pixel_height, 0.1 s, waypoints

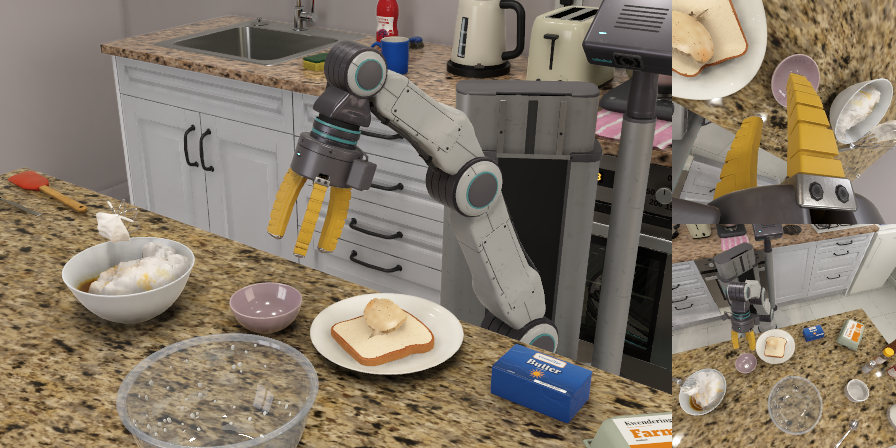R -57 491 1019, -32 93 -18, -81 -37 -46, 59. Camera 601, -1 41 91, 100 2 0

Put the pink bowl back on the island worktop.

done
